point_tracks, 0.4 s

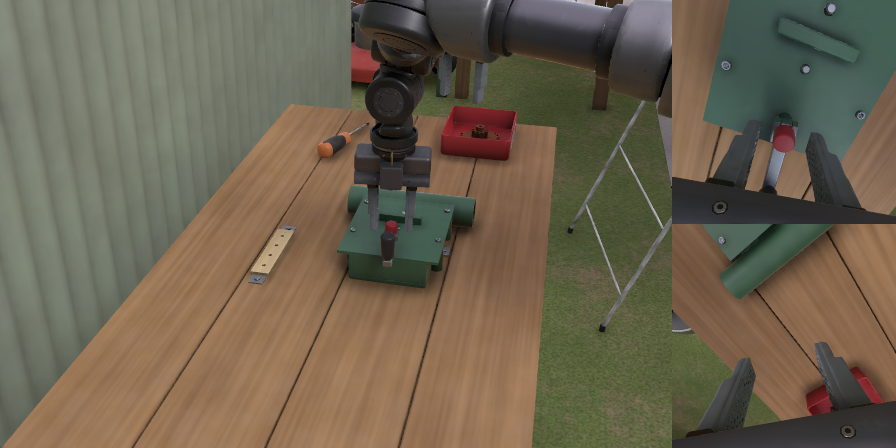R 217 -229 1435, 1 87 49, -78 -30 54, 54. L 85 -3 1276, 1 87 49, 99 6 -11, 42. Base. Camera 721, -1 -87 -49
0: (465.4, 21.9, 1.376)
1: (479.4, 95.3, 1.414)
2: (442.2, 86.1, 1.455)
10: (392.4, 149.5, 1.217)
11: (410.5, 222.0, 1.273)
12: (370.3, 219.8, 1.280)
base: (0.000, 0.000, 0.000)

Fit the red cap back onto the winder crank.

0: (465.3, 22.2, 1.375)
1: (479.4, 95.6, 1.414)
2: (442.2, 86.4, 1.455)
10: (391.1, 116.5, 1.175)
11: (409.9, 192.9, 1.231)
12: (368.4, 190.8, 1.238)
